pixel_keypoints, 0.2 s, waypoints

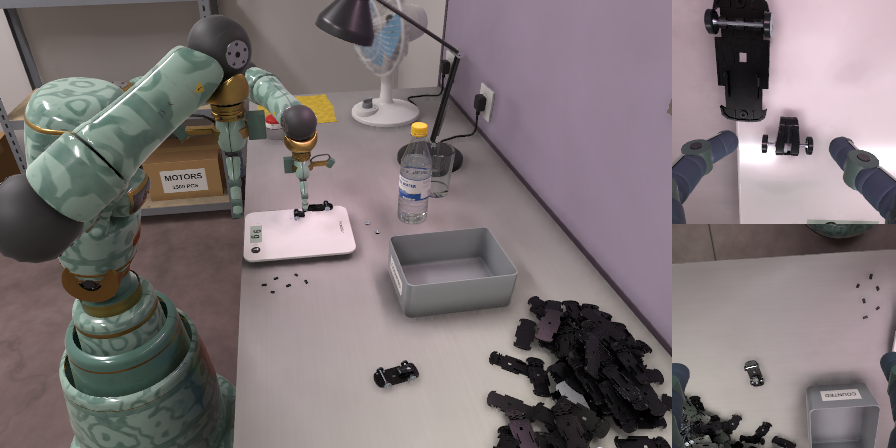R -121 -44 638, 1 82 57, -12 -56 82, 83, tips 0 -50 96, 0 49 97. L -67 -51 1071, 2 84 55, 13 54 -83, 41, tips 0 26 96, 0 -26 97. Camera 619, -2 -83 -56

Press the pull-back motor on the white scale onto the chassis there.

R390309500402480500404418500 L461387495466477494463452499i500500500
